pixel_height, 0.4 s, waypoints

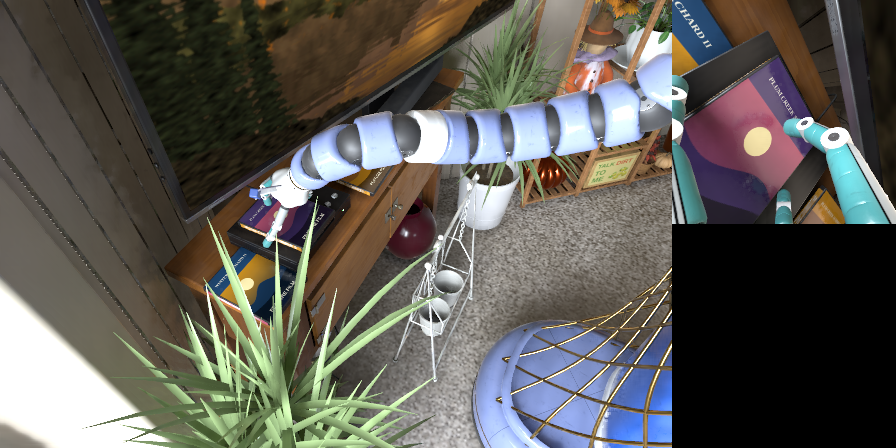R -200 726 743, -55 77 32, 10 -32 94, 121, tips 0 -99 138, 7 4 146, -85 49 138. Camera 811, -5 73 68, 100 7 0

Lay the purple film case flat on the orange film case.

R272204082500500500499i500499500m500500500
